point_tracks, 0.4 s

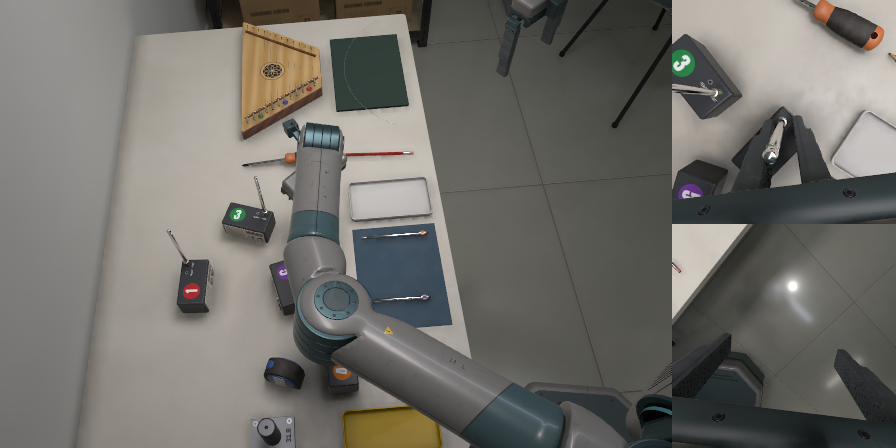R 400 -361 1253, 4 51 86, 77 -57 30, 128. L -57 -43 1254, -12 35 93, 71 -62 33, 23. Camera 1126, -4 -51 -86
0: (538.8, 5.3, 1.150)
1: (500.5, 69.3, 1.231)
2: (547.7, 35.3, 1.275)
10: (312.6, 178.5, 1.143)
11: (315.1, 196.5, 1.261)
12: (300.4, 208.8, 1.247)

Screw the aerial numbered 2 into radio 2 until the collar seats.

0: (538.9, 5.2, 1.150)
1: (500.5, 69.2, 1.231)
2: (547.7, 35.2, 1.275)
10: (317.7, 163.7, 1.158)
11: (306.6, 191.2, 1.267)
12: (310.8, 207.6, 1.246)
